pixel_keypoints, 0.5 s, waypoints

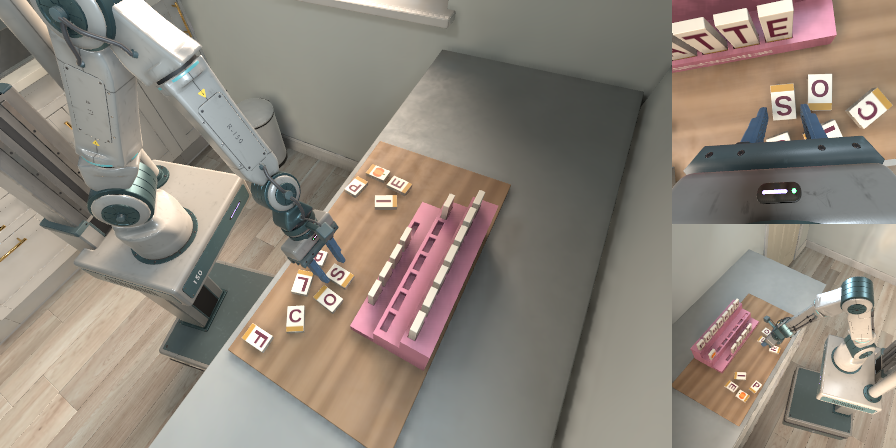R -9 93 756, 44 69 58, -59 71 -39, 47. Base. Camera 718, -11 -55 -83

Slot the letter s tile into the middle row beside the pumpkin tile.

R468513516505550515486585515
